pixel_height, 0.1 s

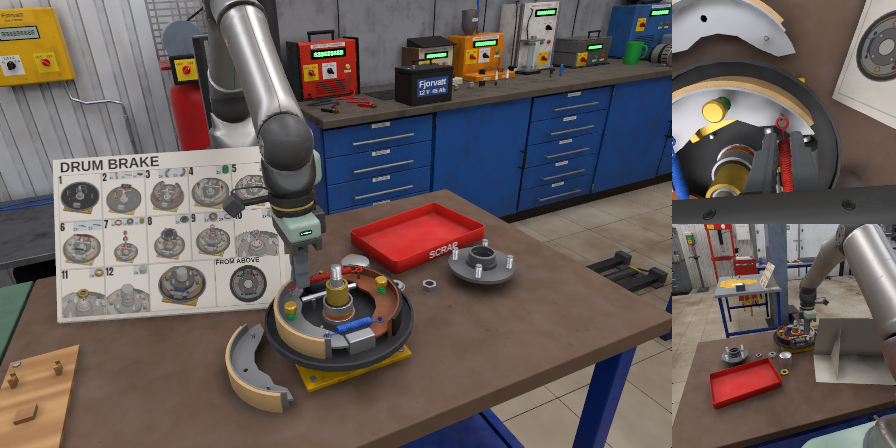R -79 386 591, 0 100 -1, -38 1 93, 11. Camera 487, -3 44 90, 100 6 0

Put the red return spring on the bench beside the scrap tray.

R310261117500497500490
